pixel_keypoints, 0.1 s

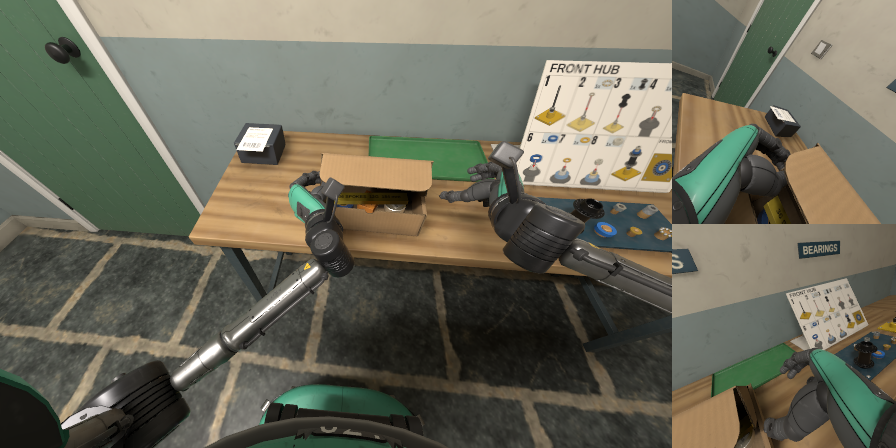R 245 -77 494, -36 -13 93, 81 -54 24, 67, tips 15 6 124, 24 87 125, 6 87 125, -10 40 66, -21 39 59. L -32 -100 564, 35 -55 76, 93 28 -23, 0, tips 15 -39 124, 23 -53 125, 7 -53 126, -10 -43 56, -22 -42 51. Base. Head 5 45. Camera 507, -1 -62 -79

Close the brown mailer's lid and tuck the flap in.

R689403484612444491637409493t500500500i500501500m500499500r500500500l500500500 L461471503490434503482431503t501483494i498508497m499508496r500501500l500500500 B500500500 E500500
